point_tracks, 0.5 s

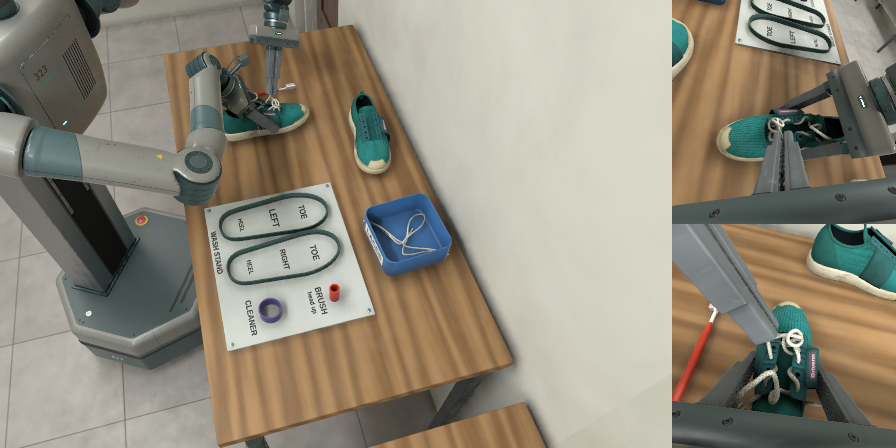R -192 -306 1515, 53 30 79, 34 78 -52, 79. L -182 -376 1477, -10 95 30, -87 6 -49, 3. Base. Camera 1114, 1 -56 -83
0: (240.4, 96.4, 1.420)
1: (263.9, 105.4, 1.541)
2: (273.4, 128.5, 1.489)
10: (273.2, 44.4, 1.441)
11: (266.4, 88.9, 1.471)
12: (274.1, 89.5, 1.482)
base: (0.000, 0.000, 0.000)

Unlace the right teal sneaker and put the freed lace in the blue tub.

0: (240.1, 97.3, 1.421)
1: (263.8, 107.5, 1.540)
2: (272.5, 128.5, 1.492)
10: (275.0, 37.8, 1.432)
11: (268.4, 82.9, 1.463)
12: (276.2, 83.4, 1.474)
